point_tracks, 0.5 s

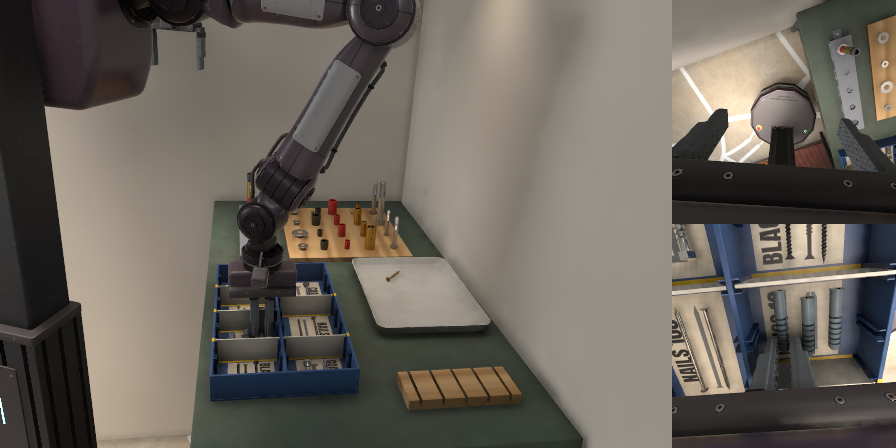R -130 182 993, -6 93 37, -99 0 -17, 10. L -380 -387 1362, -6 93 37, 97 15 -20, 110. Base. Camera 571, 6 -93 -37
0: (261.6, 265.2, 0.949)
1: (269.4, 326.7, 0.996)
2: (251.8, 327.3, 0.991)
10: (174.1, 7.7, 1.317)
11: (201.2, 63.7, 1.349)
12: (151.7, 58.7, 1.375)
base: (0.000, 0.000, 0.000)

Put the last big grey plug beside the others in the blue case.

0: (261.1, 265.5, 0.949)
1: (273.2, 326.8, 0.997)
2: (247.0, 327.7, 0.990)
10: (174.0, 7.7, 1.317)
11: (201.2, 63.6, 1.349)
12: (151.7, 58.7, 1.375)
